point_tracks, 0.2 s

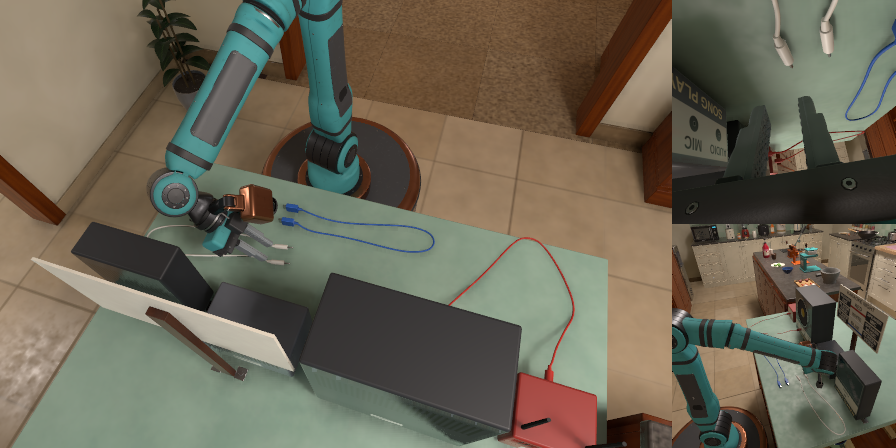R -156 55 912, 68 52 52, 25 -83 50, 25. Camera 881, -4 -51 -86
0: (216.5, 219.3, 0.849)
1: (258.9, 257.4, 0.901)
2: (265.8, 239.6, 0.923)

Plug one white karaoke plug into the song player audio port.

0: (214.3, 227.5, 0.871)
1: (257.7, 260.3, 0.929)
2: (262.1, 242.5, 0.952)
